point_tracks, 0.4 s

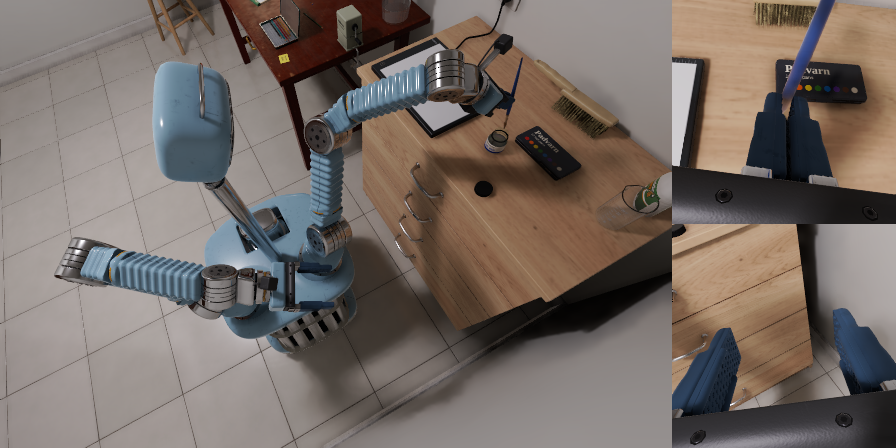R -21 139 689, 96 5 26, 7 90 -43, 72. L 386 -283 711, 82 -3 58, 33 84 -42, 7. Camera 745, -8 -42 -90
0: (270.4, 285.6, 0.658)
1: (324.4, 265.8, 0.709)
2: (326.7, 306.7, 0.670)
10: (474.5, 87.9, 0.642)
11: (507.1, 103.3, 0.706)
12: (500.5, 95.5, 0.717)

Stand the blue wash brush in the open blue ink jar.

0: (270.4, 285.6, 0.658)
1: (324.5, 265.7, 0.709)
2: (326.7, 306.7, 0.670)
10: (472.7, 98.4, 0.671)
11: (503.8, 111.9, 0.735)
12: (498.2, 105.0, 0.746)
